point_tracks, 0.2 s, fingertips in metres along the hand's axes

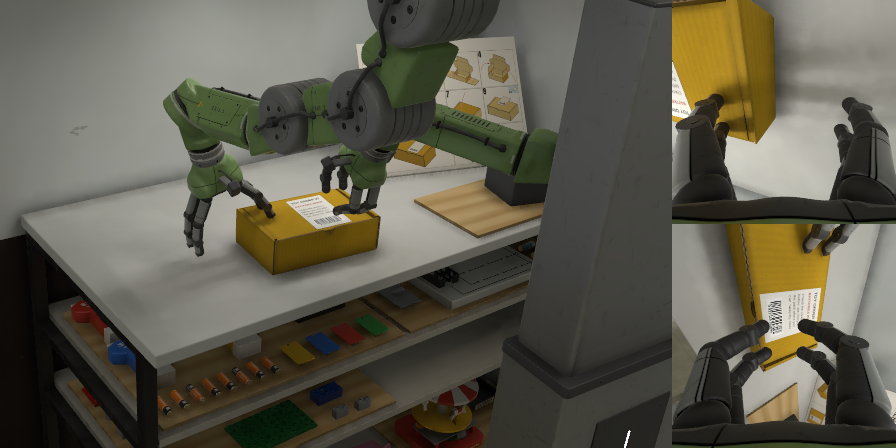R 9 -49 1649, -36 52 78, -42 -83 36, 31, tips 18 -23 146, 18 23 146, -18 23 146, -18 -23 146. L -192 5 1656, 18 79 59, -82 45 -35, 126, tips 18 73 146, 18 -75 146, -18 -76 146, -18 73 147. Base. Camera 826, 8 -89 -45
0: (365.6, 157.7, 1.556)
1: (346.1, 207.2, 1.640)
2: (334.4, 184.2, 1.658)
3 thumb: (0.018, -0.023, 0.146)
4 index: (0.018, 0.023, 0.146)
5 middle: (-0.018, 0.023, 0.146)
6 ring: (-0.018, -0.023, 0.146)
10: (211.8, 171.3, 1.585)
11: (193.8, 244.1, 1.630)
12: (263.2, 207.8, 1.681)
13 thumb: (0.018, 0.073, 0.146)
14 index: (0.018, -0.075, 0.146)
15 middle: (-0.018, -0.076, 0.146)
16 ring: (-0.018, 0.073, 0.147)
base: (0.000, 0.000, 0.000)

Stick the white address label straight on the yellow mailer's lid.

0: (365.2, 157.8, 1.557)
1: (345.9, 207.5, 1.641)
2: (334.1, 184.3, 1.660)
3 thumb: (0.019, -0.024, 0.146)
10: (214.8, 174.4, 1.590)
11: (197.1, 246.0, 1.633)
12: (262.4, 213.7, 1.684)
14 index: (0.018, -0.069, 0.148)
15 middle: (-0.018, -0.065, 0.150)
